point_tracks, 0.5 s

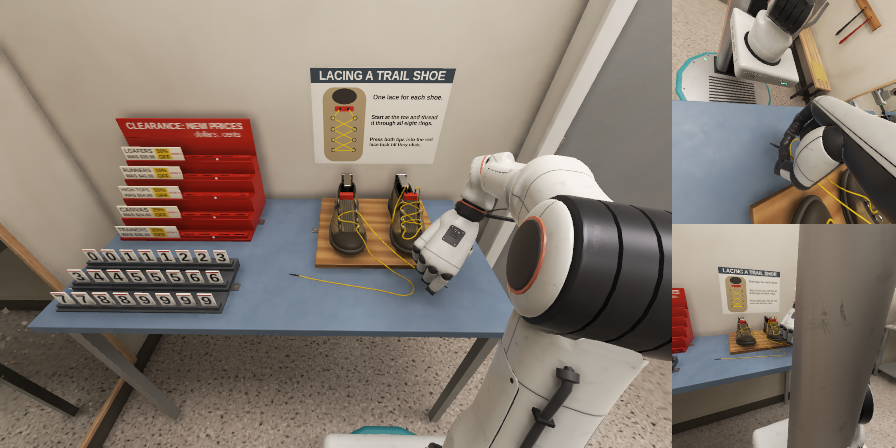R 255 148 689, -1 64 77, -67 57 -48, 0, tips 24 58 155, 27 75 157, 9 64 89, -14 60 80, -31 59 72. Base. Camera 588, 0 -78 -63
0: (450.2, 255.2, 0.597)
1: (436.3, 278.1, 0.694)
2: (432.5, 283.3, 0.685)
3: (0.024, 0.058, 0.155)
4: (0.027, 0.075, 0.157)
5: (0.009, 0.064, 0.089)
6: (-0.014, 0.060, 0.080)
7: (-0.031, 0.059, 0.072)
base: (0.000, 0.000, 0.000)

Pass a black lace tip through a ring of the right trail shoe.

0: (460.2, 256.8, 0.548)
1: (440.3, 266.7, 0.662)
2: (438.1, 274.0, 0.655)
3: (0.027, 0.078, 0.144)
4: (0.030, 0.056, 0.145)
6: (-0.014, 0.062, 0.079)
